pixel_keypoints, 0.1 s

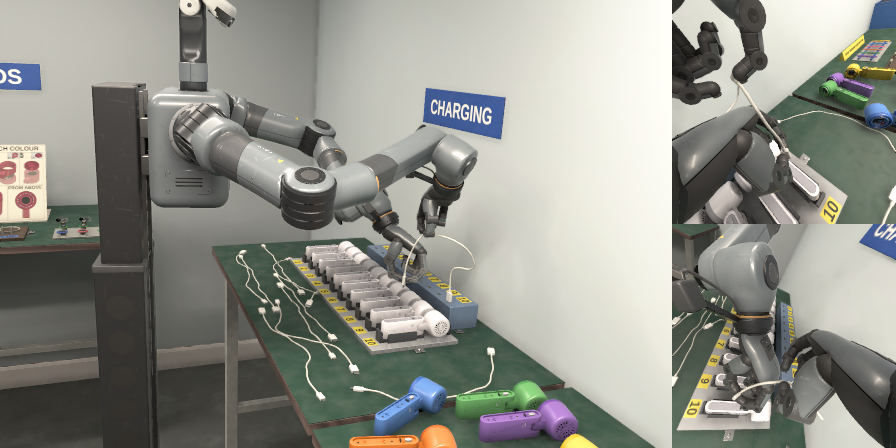R 202 27 1402, -14 96 22, 4 -22 97, 6, tips 17 31 107, 25 62 109, 6 45 73, -13 40 65. L 156 135 1411, -14 98 -13, -98 -12 13, 0, tips 17 -37 107, 25 -54 109, 6 -44 64, -13 -42 57. Base. Camera 627, 5 -97 -25

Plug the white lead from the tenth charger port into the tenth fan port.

R597438499589518502587514497t500500500i500499500m500500501r500500500 L574509500561586500573588500t503488493i499511492m500500499r500500500 B500500500
